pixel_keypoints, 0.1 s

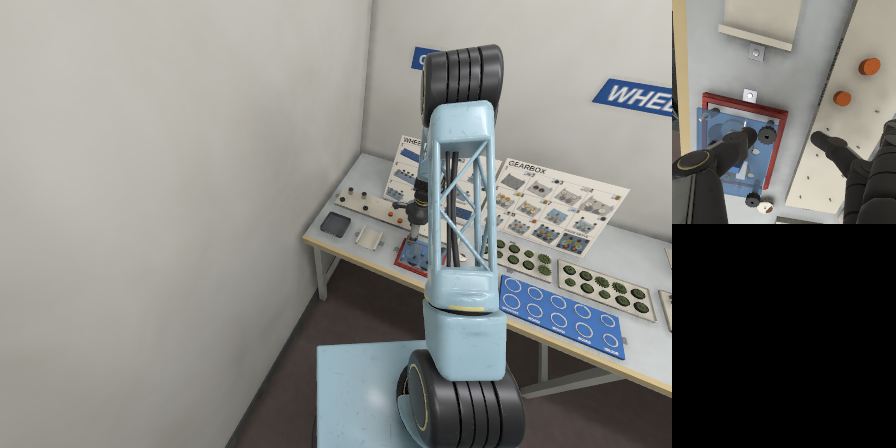R 314 32 1103, 1 63 78, 27 -75 61, 72, tips 0 -49 176, 30 125 157, 0 47 178, -30 122 159. Base. Camera 931, 0 -63 -78

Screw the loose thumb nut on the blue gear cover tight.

R579478506571522502573493508t500500500i500499501m500500500r500504496 B500500500
